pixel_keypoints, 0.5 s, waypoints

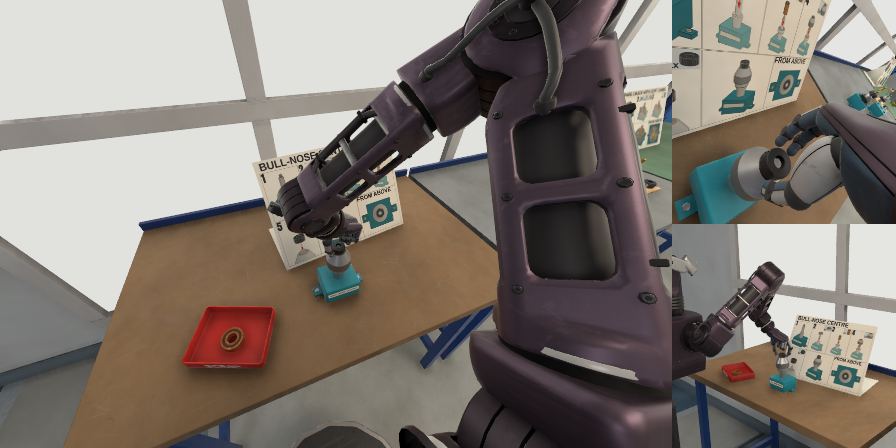R 3 48 491, 0 74 67, 59 -54 60, 37, tips 12 16 104, 20 66 106, 2 67 106, -9 36 47, -19 35 43. Base. Camera 525, 0 -74 -67

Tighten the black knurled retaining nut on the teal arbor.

R504438436495531424511495468t501485500i499510500m502509500r500498507l501498505 B500500500
